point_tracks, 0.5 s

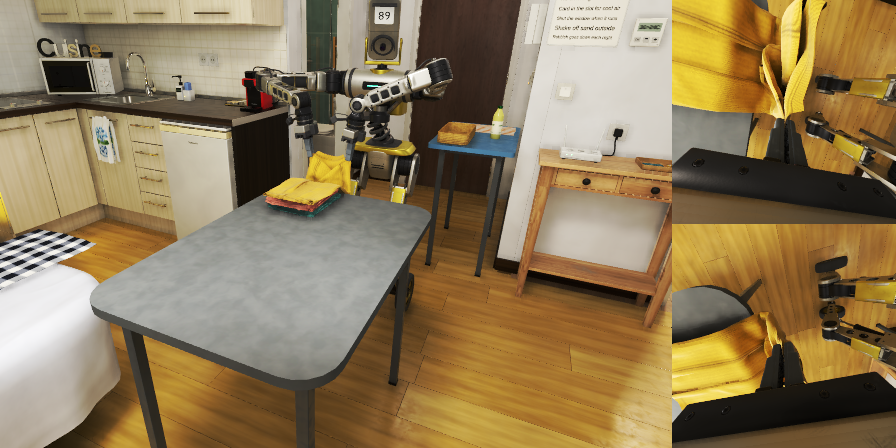R -102 -284 1652, 15 92 36, 42 -39 82, 4. L 50 -258 1594, -16 85 50, 42 -39 82, 3. Base. Camera 545, 2 -91 -41
0: (304.4, 122.4, 1.609)
1: (308.3, 153.3, 1.643)
2: (311.1, 151.8, 1.662)
10: (353.7, 126.4, 1.534)
11: (349.1, 155.7, 1.603)
12: (346.8, 157.2, 1.584)
base: (0.000, 0.000, 0.000)

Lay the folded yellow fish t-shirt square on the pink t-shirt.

0: (304.3, 122.5, 1.608)
1: (308.2, 153.4, 1.642)
2: (311.2, 151.7, 1.663)
10: (353.7, 126.5, 1.534)
11: (349.2, 155.6, 1.603)
12: (346.7, 157.3, 1.583)
base: (0.078, 0.000, 0.000)
